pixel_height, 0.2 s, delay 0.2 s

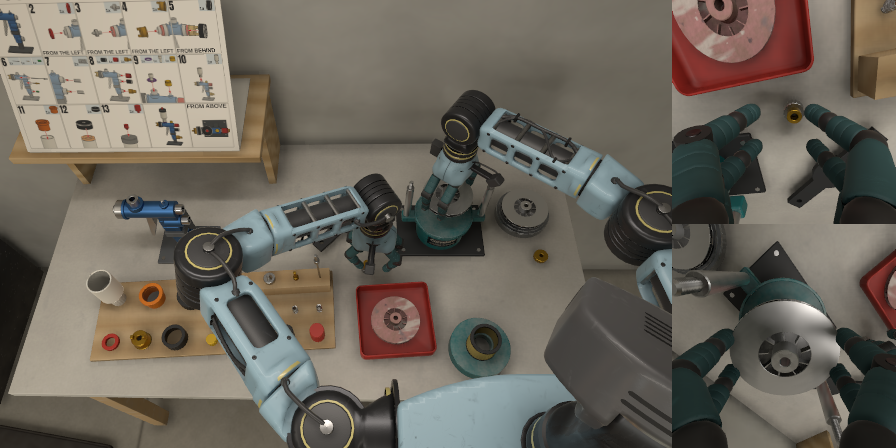R 187 872 559, 0 100 -1, -63 0 -77, 85, tips 19 -49 131, 19 52 131, -19 51 131, -19 -50 131. L 37 960 461, 0 100 -1, -99 0 16, 37, tips 19 25 131, 19 -28 132, -19 -29 132, -19 30 132. Base. Camera 1032, -4 87 49, 100 4 0

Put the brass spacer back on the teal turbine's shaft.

R447192157500500500485t499522500i502466498m502466498r502534497 L367246063501484500493t500498500i500505500m500506500r500493500 B500500500
